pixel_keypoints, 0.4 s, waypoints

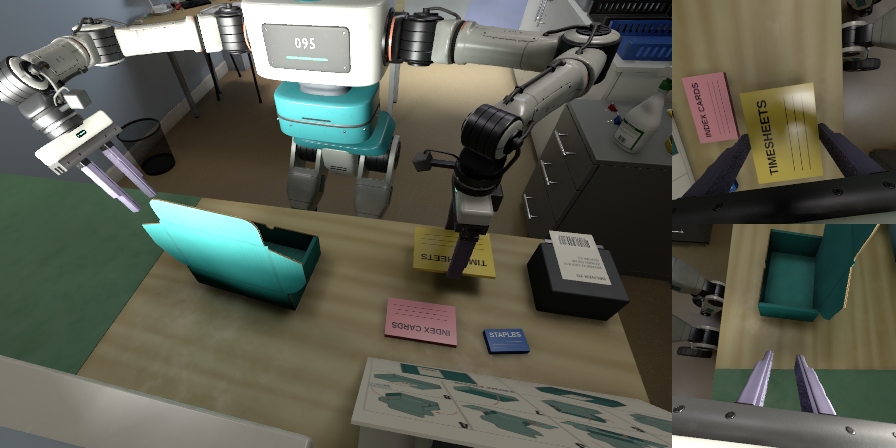R -402 -52 680, 46 70 55, -35 71 -61, 34. L 229 47 642, 7 67 74, 19 -74 65, 105. Base. Camera 1335, -6 -67 -74

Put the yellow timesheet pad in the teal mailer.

R256390501 L552464441555498448543572452 B500500500
